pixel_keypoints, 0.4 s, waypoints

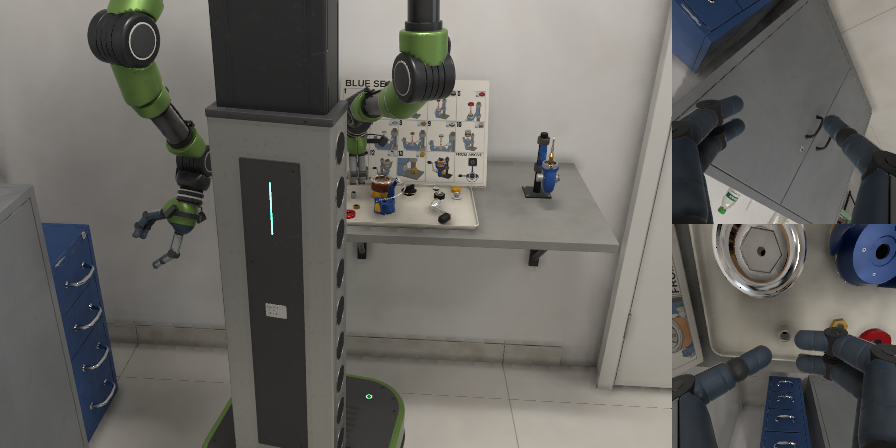R 52 -115 1899, 1 89 45, 9 45 -89, 18, tips 0 -19 129, 12 17 130, -12 17 131. L -429 54 1632, -70 66 28, 53 74 -42, 72, tips 0 45 145, 12 -44 146, -12 -44 146. Base. Camera 1567, 0 -89 -45

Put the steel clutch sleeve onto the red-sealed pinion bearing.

R516395512516451513517461509t500501500i500500500m500500500 L347482500324558499305509501t500500500i500500500m500500500 B500500500
